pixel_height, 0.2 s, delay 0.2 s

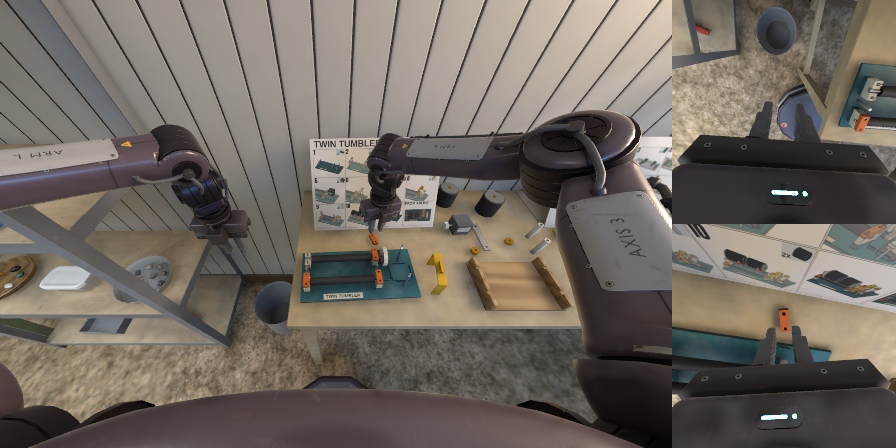R 127 559 448, 0 100 0, 95 0 31, 21. L -258 487 324, 0 100 0, 100 0 4, 30. Base. Head 0 50. Camera 624, 0 77 64, 100 0 0

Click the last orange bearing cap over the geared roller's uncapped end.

R374231048500500500500 L235247137 B500500500 E500500
